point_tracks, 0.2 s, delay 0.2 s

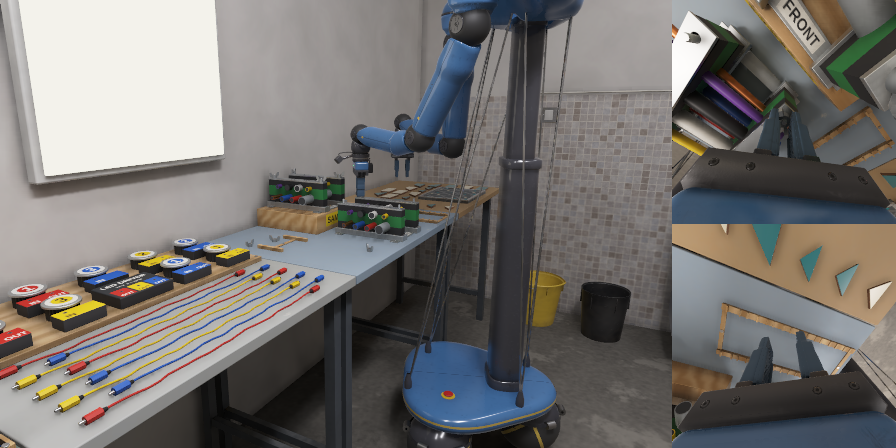R 290 -220 2160, 1 97 24, 100 -1 0, 34. L 94 -120 1894, 0 97 24, -8 -24 97, 16. Base. Camera 456, -1 -97 -23
0: (401.5, 145.6, 2.132)
1: (394.7, 173.1, 2.160)
2: (407.0, 173.0, 2.160)
10: (359.5, 160.8, 1.865)
11: (358.7, 191.1, 1.911)
12: (359.9, 192.7, 1.876)
base: (0.000, 0.000, 0.000)

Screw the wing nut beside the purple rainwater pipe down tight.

0: (401.6, 145.6, 2.132)
1: (394.7, 173.1, 2.160)
2: (407.1, 173.0, 2.160)
10: (359.7, 160.6, 1.866)
11: (359.5, 191.2, 1.904)
12: (359.5, 192.1, 1.884)
